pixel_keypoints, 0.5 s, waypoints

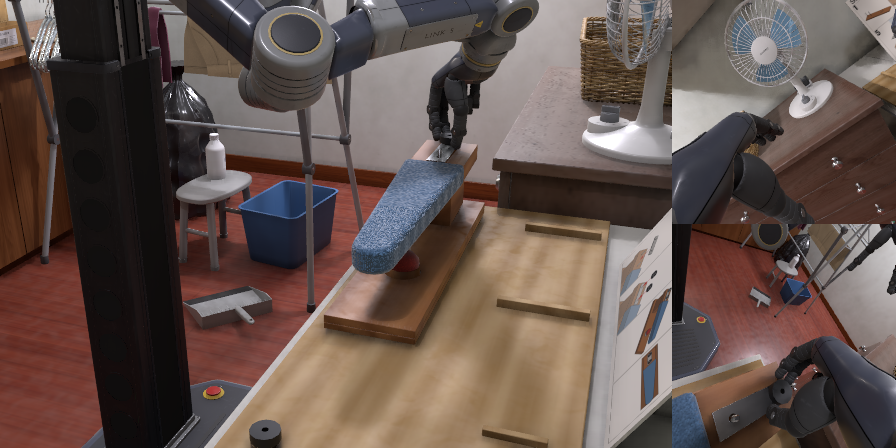R 171 -134 1167, 1 93 38, -29 -36 89, 32, tips 15 23 124, 23 70 126, 6 70 125, -10 40 65, -21 39 58. L 155 -359 1451, 33 91 26, -88 19 45, 96, tips 15 12 123, 21 -106 124, 4 -106 125, -13 -107 122, -28 -104 102. Base. Camera 477, -1 -92 -39

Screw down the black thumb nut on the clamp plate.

R615246500627370506595361495t500499500i501500500m500499500r500500501l500500501 L561129500553227500610199501 B500500500
